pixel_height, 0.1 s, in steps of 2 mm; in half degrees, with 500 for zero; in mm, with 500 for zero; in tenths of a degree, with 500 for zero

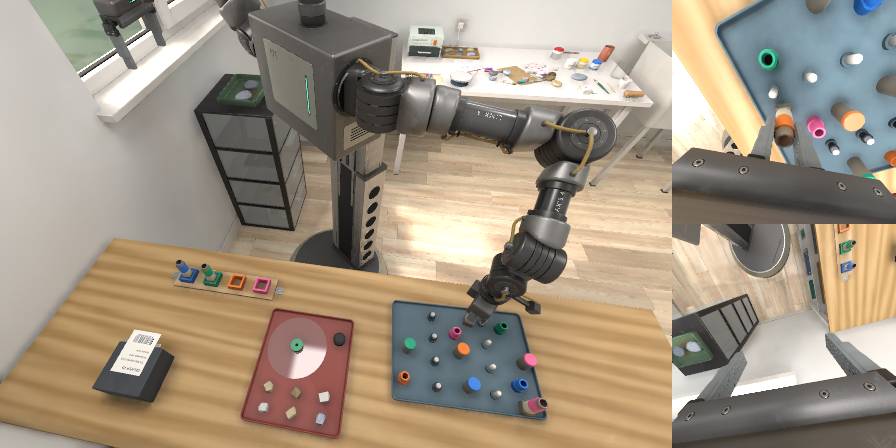R -467 295 784, -6 100 7, -23 5 -97, 110. L 358 778 319, 0 100 0, -68 0 -73, 25. Base. Camera 1646, -1 78 63, 100 2 0

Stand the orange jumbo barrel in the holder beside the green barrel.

R145050676 L478307451500500500475 B500500500
